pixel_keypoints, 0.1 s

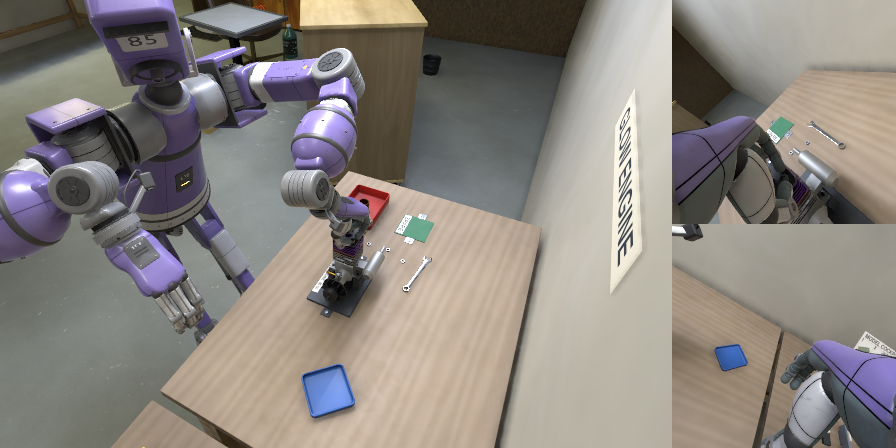R -256 127 654, 0 74 68, 78 42 -46, 69, tips 15 5 125, 21 89 125, 4 89 126, -12 89 122. L 36 40 899, 1 74 68, -74 46 -49, 5, tips 18 -32 107, 18 -61 108, 6 -44 74, -10 -40 66. Base. Camera 796, -1 -74 -68

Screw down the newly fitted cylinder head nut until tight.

R320540499325595501360639498t500500500i500500500m500500500r500499500 L516463500512528502518522498t500495500i500505500m500500501r500500500 B500500500
